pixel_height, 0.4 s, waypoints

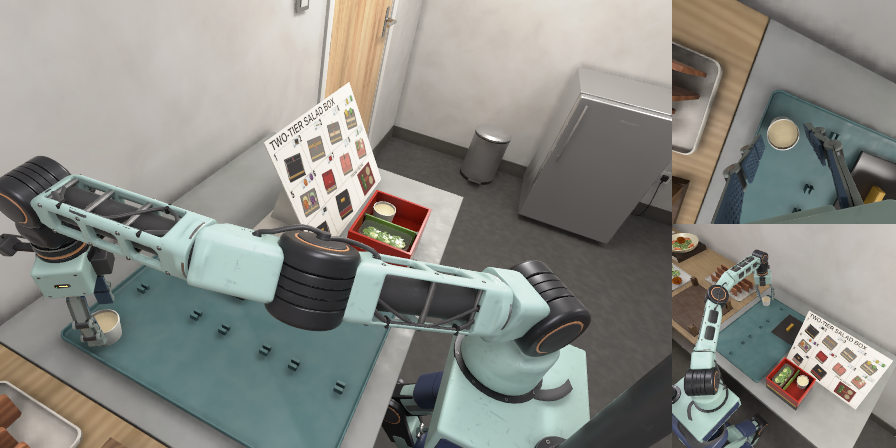R -331 600 416, -2 100 9, -23 -9 97, 70. Base. Camera 663, 8 64 76, 99 -12 0

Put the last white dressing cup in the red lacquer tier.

R099316058500501500500 B501500500
